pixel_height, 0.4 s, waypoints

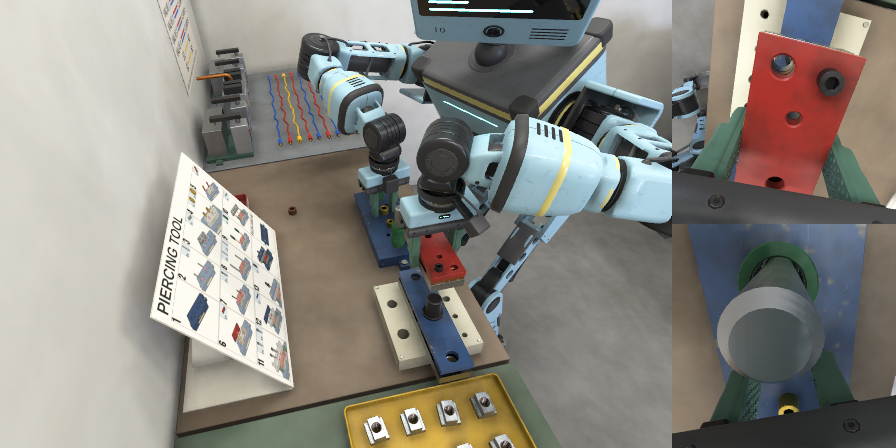R 75 638 772, 0 100 -1, 93 0 36, 36. L 132 508 482, 1 100 -1, -98 0 -19, 56. Camera 681, -5 66 75, 100 7 0

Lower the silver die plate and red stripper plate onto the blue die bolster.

R383204054500500500501 L432252179500500500490
